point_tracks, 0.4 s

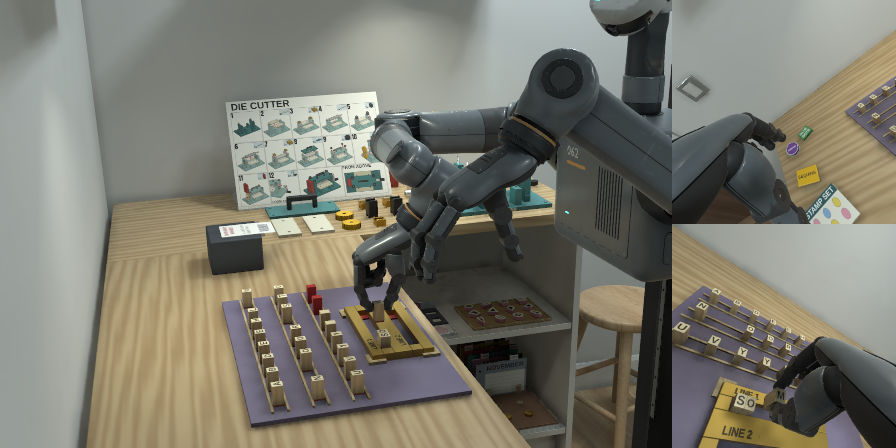R 68 129 1362, 2 95 30, -100 -1 9, 4, tips 16 31 123, 25 60 125, 6 44 67, -13 41 60. L 153 39 959, 4 95 31, 96 -12 24, 96, tips 17 13 122, 29 -106 123, 6 -107 125, -18 -107 121. Camera 1449, -4 -95 -31
0: (375.9, 231.8, 1.327)
1: (383.6, 301.1, 1.361)
2: (369.0, 300.9, 1.363)
3: (0.016, 0.031, 0.123)
4: (0.025, 0.060, 0.125)
5: (0.006, 0.044, 0.067)
6: (-0.013, 0.041, 0.060)
10: (467.9, 156.1, 0.922)
11: (512.3, 250.7, 0.973)
12: (419.7, 263.2, 0.946)
13: (0.017, 0.013, 0.122)
14: (0.029, -0.106, 0.123)
15: (0.006, -0.107, 0.125)
16: (-0.018, -0.107, 0.121)

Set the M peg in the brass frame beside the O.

0: (377.5, 234.7, 1.327)
1: (383.6, 303.9, 1.362)
2: (371.5, 303.7, 1.364)
3: (0.017, 0.036, 0.122)
4: (0.025, 0.055, 0.123)
6: (-0.013, 0.041, 0.059)
10: (467.7, 156.1, 0.922)
11: (512.0, 250.6, 0.973)
12: (419.5, 263.1, 0.946)
